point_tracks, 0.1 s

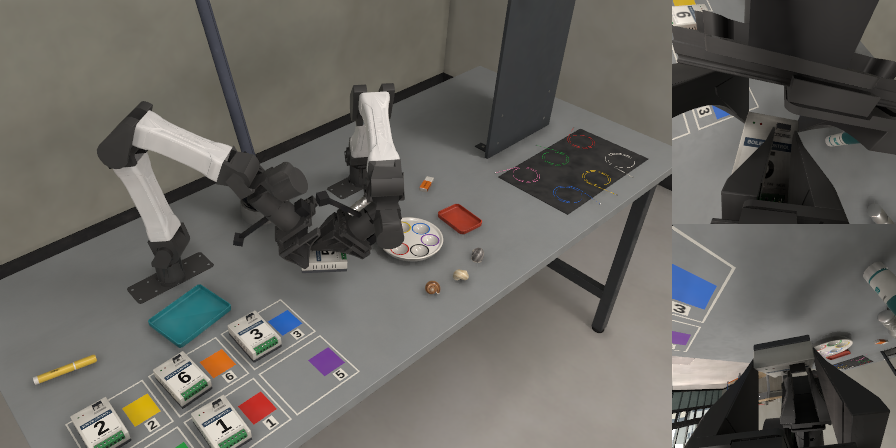R -73 65 1444, 62 56 55, -8 -65 75, 69. L -49 41 1445, -71 55 44, -7 -67 74, 24. Camera 1060, -2 -78 -63
0: (264.7, 222.2, 1.378)
1: (302.7, 266.7, 1.410)
2: (301.0, 238.8, 1.478)
10: (351.8, 210.8, 1.392)
11: (312.5, 234.5, 1.461)
12: (313.3, 248.3, 1.429)

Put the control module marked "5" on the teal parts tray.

0: (264.6, 222.2, 1.378)
1: (302.5, 265.1, 1.414)
2: (301.1, 240.3, 1.474)
10: (361.5, 209.0, 1.391)
11: (321.3, 233.4, 1.459)
12: (322.9, 247.1, 1.427)
